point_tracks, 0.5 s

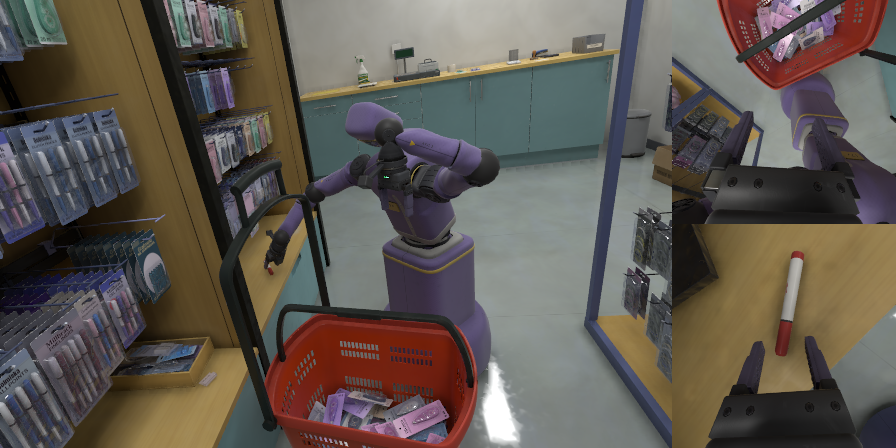R -272 172 1602, -33 65 68, 79 -20 58, 46. L 144 -38 898, 16 91 39, -60 -23 77, 68. Camera 1169, -15 -91 -39
0: (277.4, 246.1, 1.521)
1: (263.9, 265.6, 1.583)
2: (277.8, 261.4, 1.622)
10: (390.6, 157.7, 0.851)
11: (382.7, 203.4, 0.932)
12: (409.5, 210.6, 0.865)

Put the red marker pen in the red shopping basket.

0: (275.1, 251.5, 1.535)
1: (262.0, 271.1, 1.596)
2: (275.4, 266.2, 1.636)
10: (390.6, 157.7, 0.851)
11: (382.8, 203.4, 0.932)
12: (409.6, 210.6, 0.865)
